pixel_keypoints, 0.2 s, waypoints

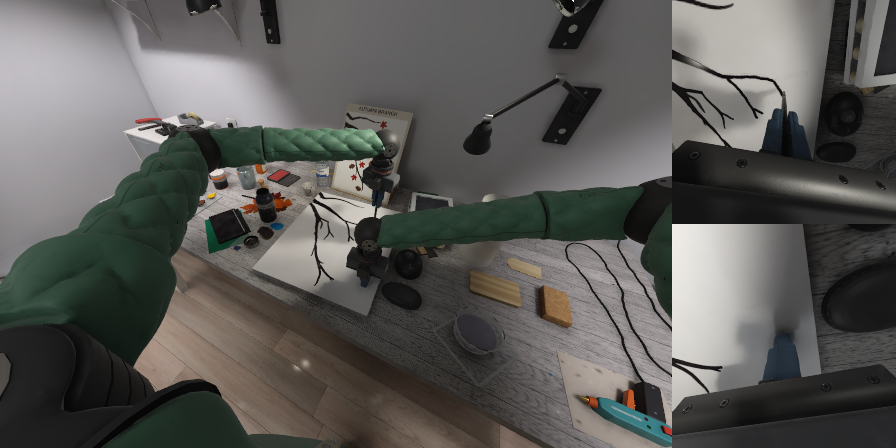R 89 182 731, 0 75 66, 91 27 -31, 0. L 143 -72 819, 0 76 65, 79 40 -46, 7. Base. Head 21 41. Camera 1409, 0 -75 -66

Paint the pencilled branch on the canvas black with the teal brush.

R531549502522584504531589500 L557423506554470509549467503 B500500499 E497498
